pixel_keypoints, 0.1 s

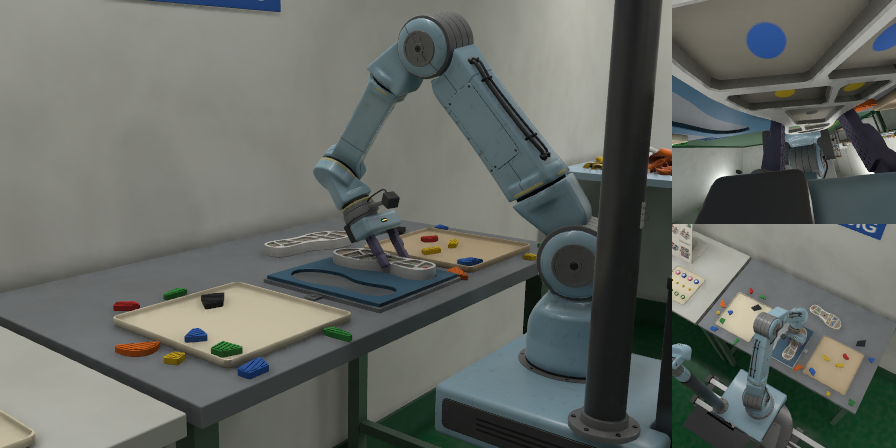R 91 68 1368, 44 88 -18, 64 -16 75, 54. Base. Camera 382, 0 -98 -20

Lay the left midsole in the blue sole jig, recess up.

R519472501538561503558551498
